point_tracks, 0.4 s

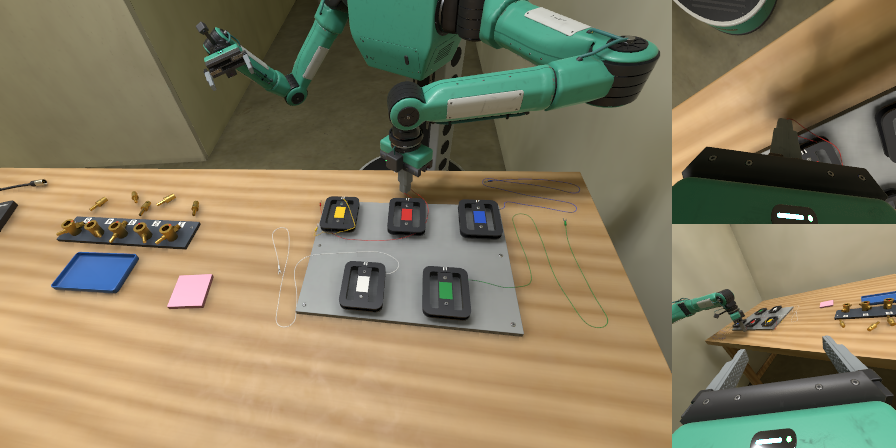R -305 -429 987, 38 76 -54, -90 43 -3, 110. L 165 -89 804, 14 67 73, 64 50 -58, 0. Camera 586, -13 -66 -74
0: (222.5, 56.2, 1.052)
1: (250.9, 67.1, 0.989)
2: (210.3, 85.6, 0.985)
10: (404.7, 143.4, 0.716)
11: (407.4, 187.6, 0.798)
12: (401.0, 184.0, 0.810)

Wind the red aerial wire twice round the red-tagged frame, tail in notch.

0: (222.4, 56.3, 1.052)
1: (250.8, 67.2, 0.990)
2: (210.3, 85.7, 0.985)
10: (407.2, 148.5, 0.724)
11: (408.0, 192.5, 0.805)
12: (403.4, 187.3, 0.819)
